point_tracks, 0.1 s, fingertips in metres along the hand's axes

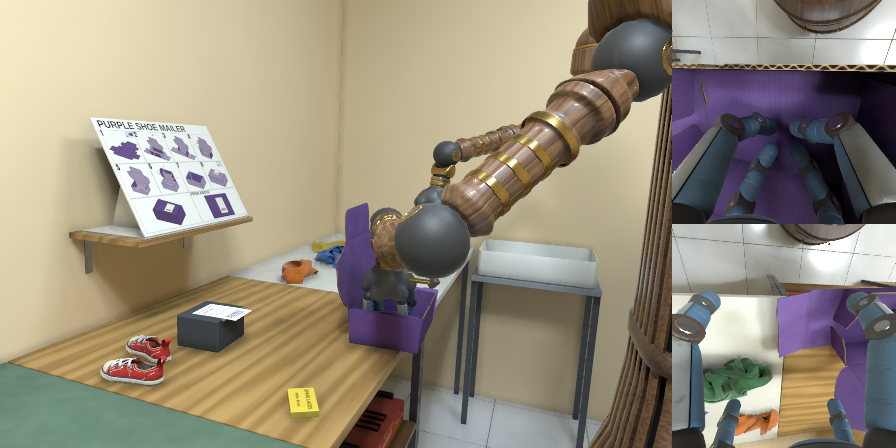R 273 64 1521, -22 97 6, -87 -17 -45, 195, tips 0 -111 179, 109 0 179, 0 109 179, -110 0 179. L 136 256 1256, 7 90 43, 43 37 -82, 29, tips 0 24 178, 25 0 179, 0 -24 179, -25 0 179. Base. Camera 471, 3 -99 -16
0: (433.4, 205.7, 1.513)
1: (451.4, 249.1, 1.570)
2: (395.4, 238.6, 1.472)
3 thumb: (0.000, -0.111, 0.179)
4 index: (0.109, 0.000, 0.179)
5 middle: (0.000, 0.109, 0.179)
6 ring: (-0.110, 0.000, 0.179)
10: (387.7, 284.2, 1.204)
11: (393.8, 329.6, 1.236)
12: (383.7, 319.3, 1.276)
13 thumb: (0.000, 0.024, 0.178)
14 index: (0.025, 0.000, 0.179)
15 middle: (0.000, -0.024, 0.179)
16 ring: (-0.025, 0.000, 0.179)
base: (0.000, 0.000, 0.000)

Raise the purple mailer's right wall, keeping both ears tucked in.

0: (431.8, 207.2, 1.507)
1: (449.7, 250.0, 1.563)
2: (395.3, 241.3, 1.469)
3 thumb: (0.000, -0.099, 0.179)
4 index: (0.103, 0.000, 0.179)
5 middle: (0.000, 0.103, 0.179)
6 ring: (-0.103, 0.000, 0.179)
10: (387.7, 288.1, 1.204)
11: (395.3, 334.4, 1.232)
12: (383.1, 321.9, 1.281)
13 thumb: (0.000, 0.033, 0.183)
15 middle: (0.000, -0.025, 0.179)
16 ring: (-0.033, 0.007, 0.182)
